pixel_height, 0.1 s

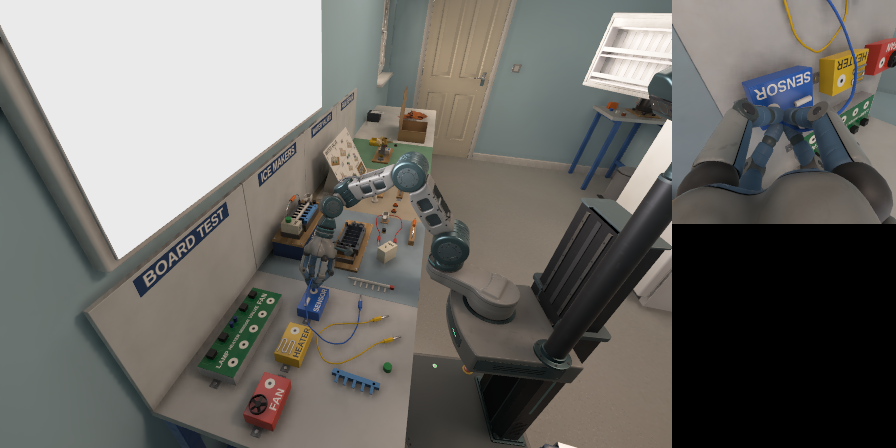R -60 747 732, -21 86 -47, -91 -35 -23, 4, tips 0 -13 156, 10 0 156, 0 10 157, -13 0 156. Base. Camera 824, 1 57 82, 100 -2 0

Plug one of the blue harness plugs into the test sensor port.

R312284069500500499496t500533474i455500456m500452451r547500455 B500500500
